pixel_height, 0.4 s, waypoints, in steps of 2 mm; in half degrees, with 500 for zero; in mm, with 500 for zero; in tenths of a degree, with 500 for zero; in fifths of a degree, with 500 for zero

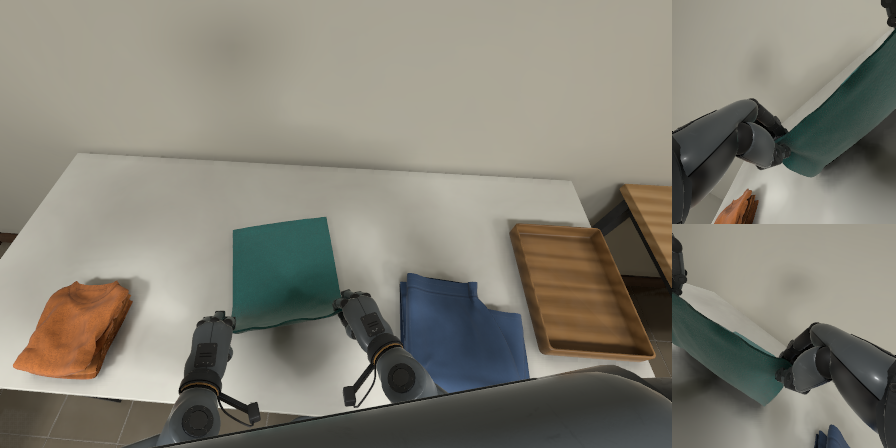R 13 690 234, -30 87 39, -26 -47 84, 0, tips 18 43 122, 24 58 125, 6 57 124, -13 51 121. L -225 691 195, -14 88 45, 1 46 -89, 0, tips 15 -45 122, 24 -55 124, 6 -56 125, -13 -50 121. Base. Head -9 56. Camera 1670, 0 83 56, 100 0 0

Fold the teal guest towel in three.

R341309489494500498500t504528485i498479491m500490495r500500500 L227328488494500499500t506473486i499517492m500511494r500498500 B500500500 E500499
